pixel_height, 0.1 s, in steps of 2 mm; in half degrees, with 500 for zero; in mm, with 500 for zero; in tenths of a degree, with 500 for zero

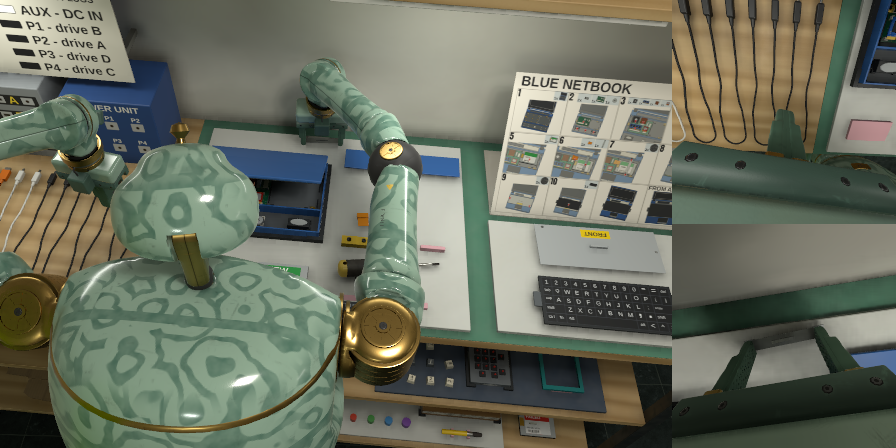R -1 978 972, 0 98 18, 100 0 -1, 74. L -400 874 700, 1 100 6, 97 0 -25, 0. Base. Camera 1842, 3 80 60, 100 -3 0

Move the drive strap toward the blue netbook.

R321137434500500500490 L106198484 B500500500
